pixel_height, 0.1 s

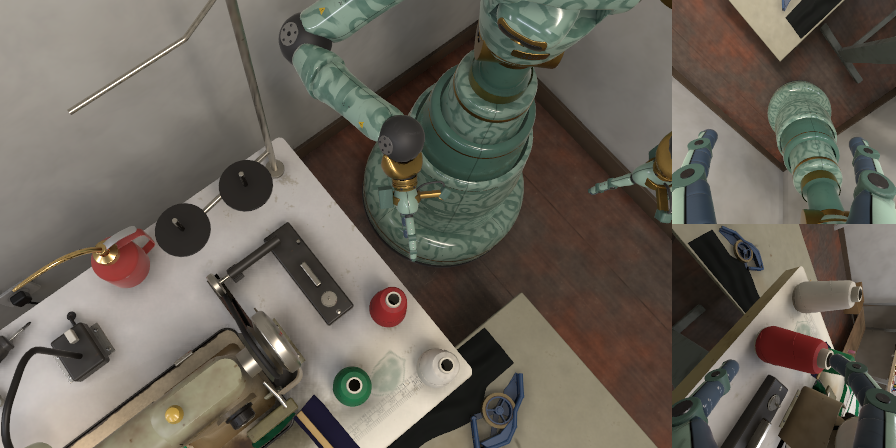R 119 880 229, 13 68 -72, 2 -73 -68, 60, tips 0 -36 97, 0 35 97. L 424 786 277, 0 100 0, -99 0 12, 83, tips 0 50 96, 0 -49 97. Camera 1004, 0 96 28, 100 0 0

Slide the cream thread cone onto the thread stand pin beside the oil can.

R416253125494525487501t500500500i500500500 L628193219500500500500
